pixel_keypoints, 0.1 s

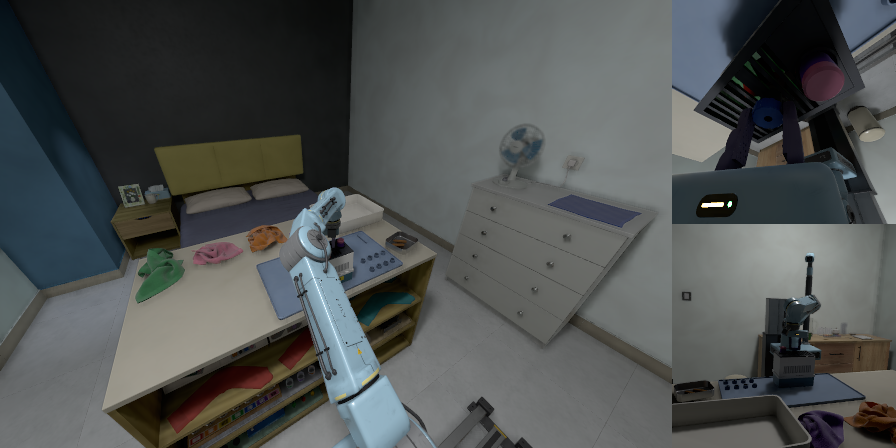R -17 82 925, 0 86 50, 100 0 1, 33. Base. Camera 728, 0 -86 -50

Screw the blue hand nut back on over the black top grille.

R494491498492529500497530495 B500500500
